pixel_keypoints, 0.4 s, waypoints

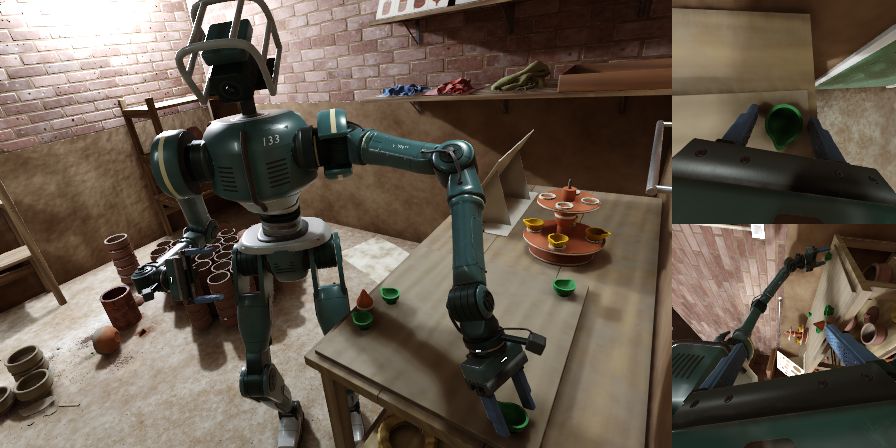R -308 126 931, 95 -12 -29, 15 99 8, 110. L 309 330 641, 37 93 1, -81 33 -49, 68. Base. Camera 655, -13 -89 -43

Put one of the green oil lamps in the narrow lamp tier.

R338579500 L651690504 B500500500
